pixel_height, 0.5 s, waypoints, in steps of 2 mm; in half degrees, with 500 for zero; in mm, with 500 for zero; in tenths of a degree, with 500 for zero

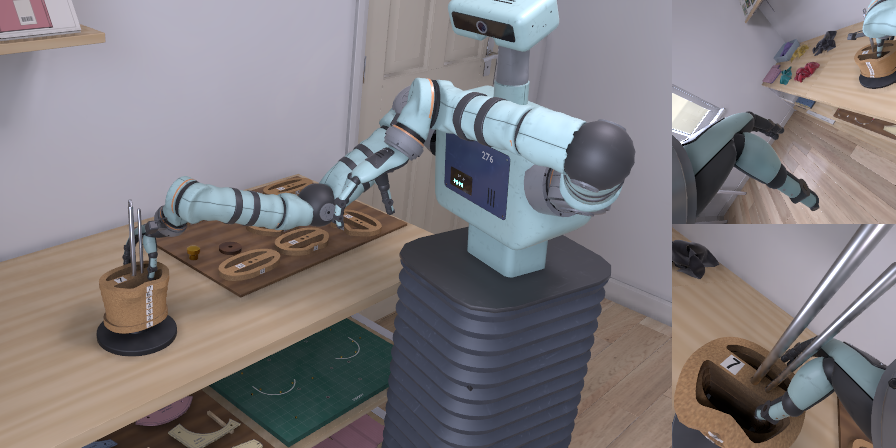R -348 770 1381, -17 97 -17, -72 0 69, 65, tips 12 0 105, 18 78 106, 4 78 105. L 78 512 1135, 0 100 0, 86 0 51, 81, tips 13 10 103, 18 -89 104, 3 -90 105. Base. Camera 1668, 3 42 90, 100 -6 0

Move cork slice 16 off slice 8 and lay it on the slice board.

R146253461500500500501t500500500i500500500m500500500 L363213578500500500500 B500500500
